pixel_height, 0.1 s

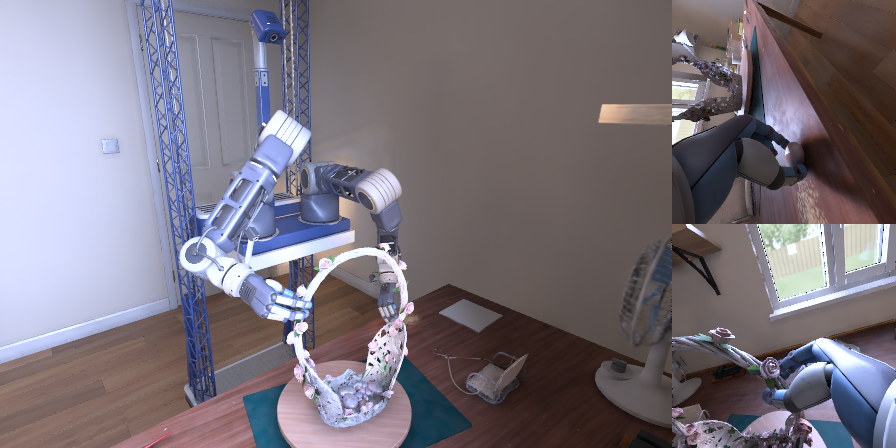R -61 353 623, 88 42 22, 24 -1 -97, 18, tips 11 20 104, 20 48 106, 5 54 105, -9 35 51. L 184 662 1072, 38 90 -21, 50 -1 86, 16, tips 13 -18 104, 13 -58 105, 5 -37 62, -8 -34 55. Camera 678, 0 30 95, 100 0 0

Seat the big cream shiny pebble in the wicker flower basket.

R302304325500500500485t502504499i499497499m500500500r500500500 L391319017500500500485t501492499i501506499m500500497r500500498
